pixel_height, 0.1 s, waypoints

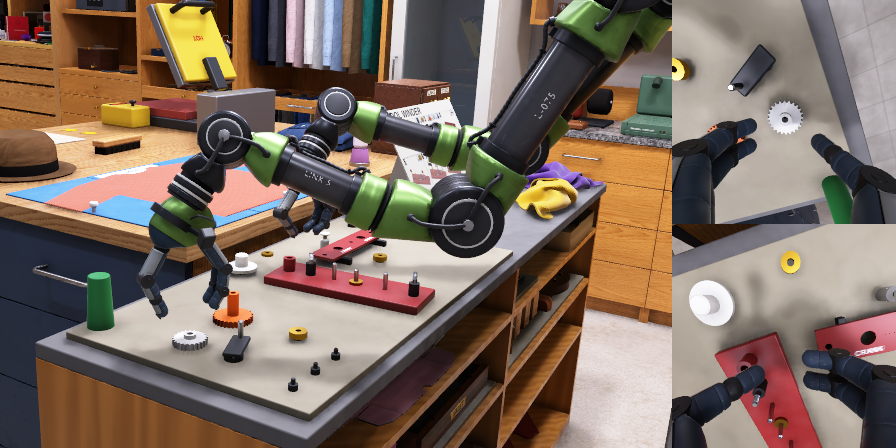R -43 400 1354, -2 100 -3, 64 3 77, 34, tips 0 -26 129, 12 25 131, -12 25 131. L -193 405 1013, 5 100 3, -85 6 -52, 56, tips 0 37 146, 12 -36 146, -12 -36 146. Base. Camera 480, 1 27 96, 100 -5 0

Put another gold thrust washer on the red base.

R271236053502558498499t500500500i500499500m500499500 L186300075500500500499t500501500i500500500m500500500 B500500500
